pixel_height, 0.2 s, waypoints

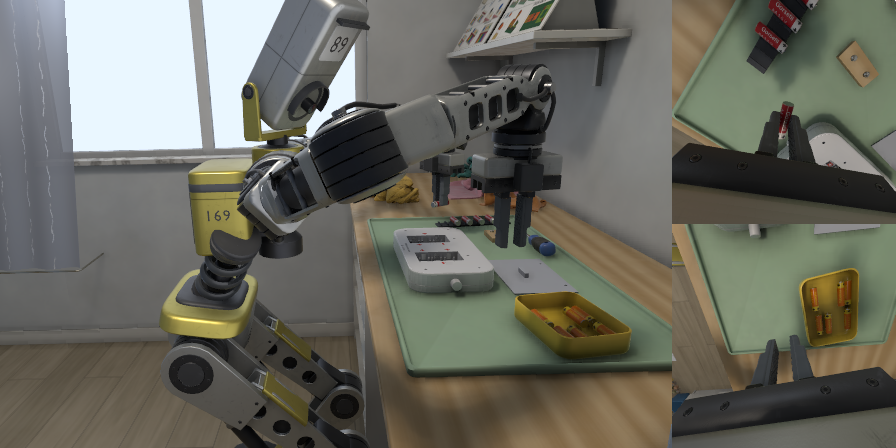R 247 220 694, 0 100 0, 99 0 15, 17. L 255 287 1231, 0 100 0, 51 0 -86, 13. Base. Camera 383, -1 27 96, 100 2 0

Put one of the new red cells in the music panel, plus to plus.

R510237162 L438202097500553500487 B500500500
